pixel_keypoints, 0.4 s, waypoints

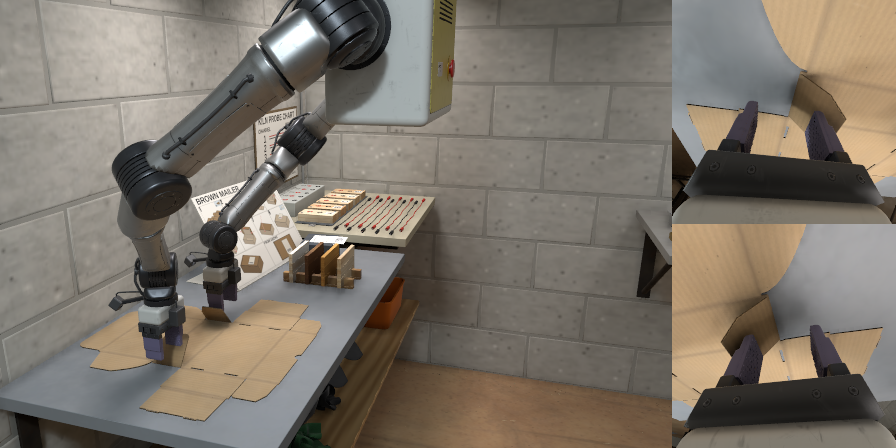R -288 197 1478, 1 96 29, 31 -28 91, 60. L -369 263 1242, 0 97 25, 31 -23 92, 60. Base. Camera 639, -1 -96 -27

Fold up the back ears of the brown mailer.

R381572494377647494393627494 L332620522346684523324710519 B500500500
